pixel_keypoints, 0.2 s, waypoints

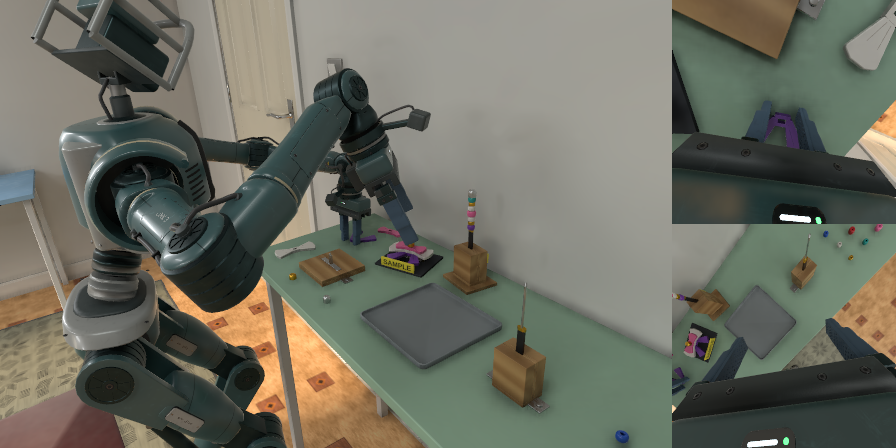R 108 -8 718, 48 82 32, -8 40 -91, 110. L 40 38 1274, 3 93 36, -66 -25 71, 35. Base. Camera 1337, -8 -91 -39

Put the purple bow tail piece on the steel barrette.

L513458501507516501521525501 B500500500
